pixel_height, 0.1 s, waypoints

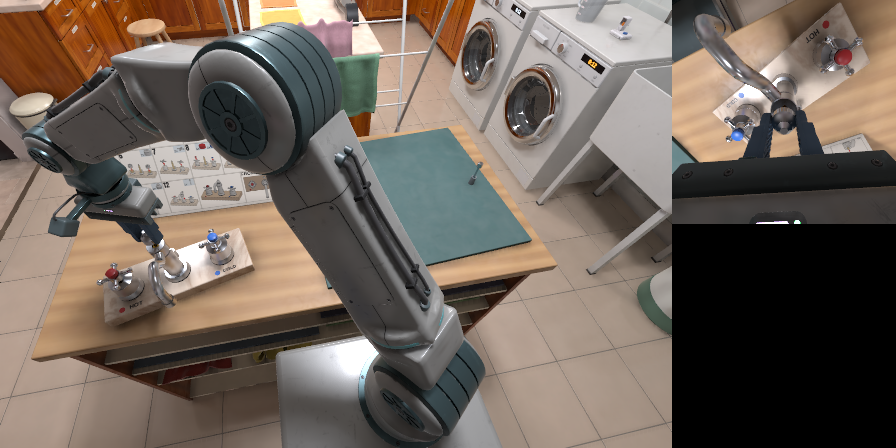R -364 499 340, 0 100 0, -99 0 13, 26. Base. Camera 681, 0 80 59, 100 0 0

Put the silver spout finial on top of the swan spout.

R148236177500500500474 B500500500
